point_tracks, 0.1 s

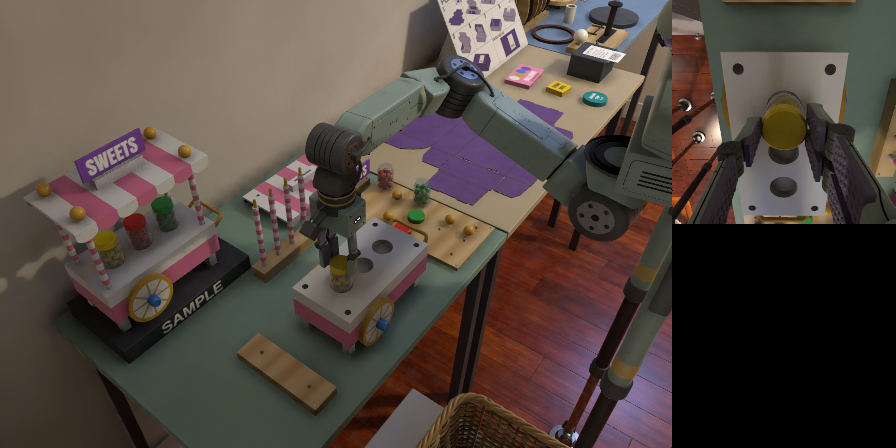R 8 66 1069, 4 74 67, -77 -40 49, 40. Base. Camera 936, -3 -75 -66
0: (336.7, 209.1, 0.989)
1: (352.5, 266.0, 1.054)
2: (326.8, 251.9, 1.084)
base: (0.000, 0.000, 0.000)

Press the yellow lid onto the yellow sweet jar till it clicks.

0: (336.2, 209.6, 0.989)
1: (354.7, 267.5, 1.052)
2: (324.7, 251.0, 1.087)
